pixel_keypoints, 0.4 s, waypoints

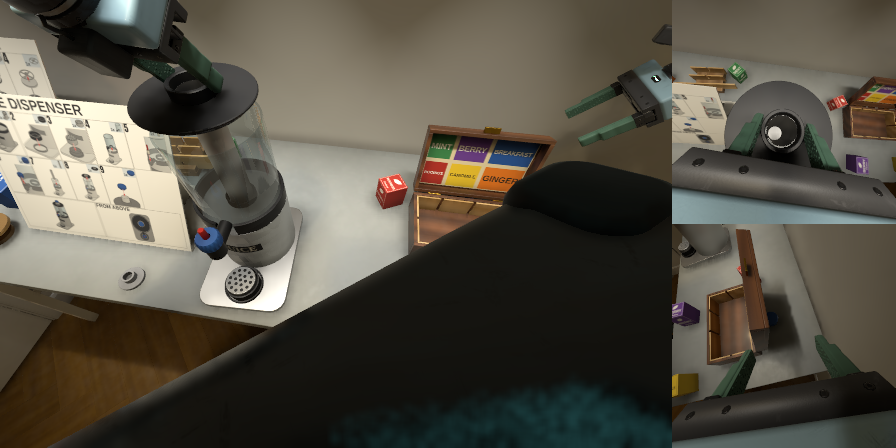R 496 -202 535, -63 32 71, 20 -81 54, 83. L -176 -176 312, 16 -1 99, 96 23 -15, 57. Base. Camera 543, 0 -55 -83

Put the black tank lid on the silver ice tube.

R831290499749375500734329500 L239153510377287508329275503
